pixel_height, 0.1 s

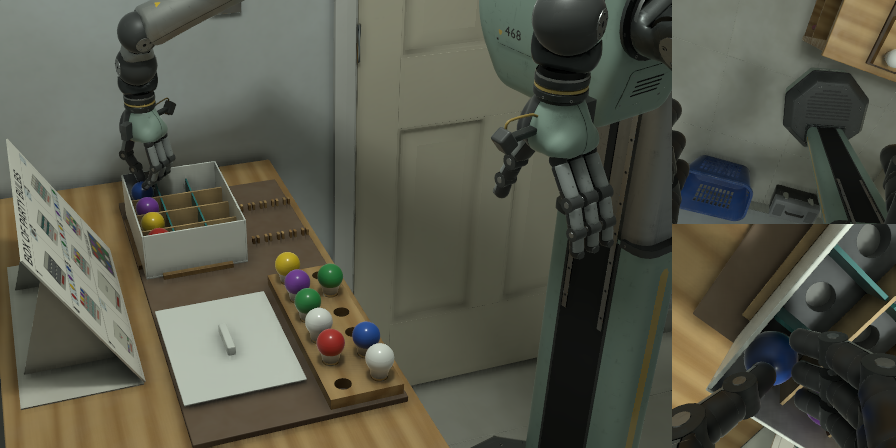R -372 903 1714, -1 100 0, 90 1 -44, 10, tips 0 -15 145, 23 13 147, 0 13 146, -23 13 147. L 248 567 990, 1 100 0, -55 0 84, 126, tips 0 76 145, 23 -74 147, 0 -74 147, -23 -74 147. Base. Camera 1014, 0 51 86, 100 0 0

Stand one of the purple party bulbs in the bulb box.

R146176111500500500501t500499500i500500500m500500500r500500500 L544210447 B500500500
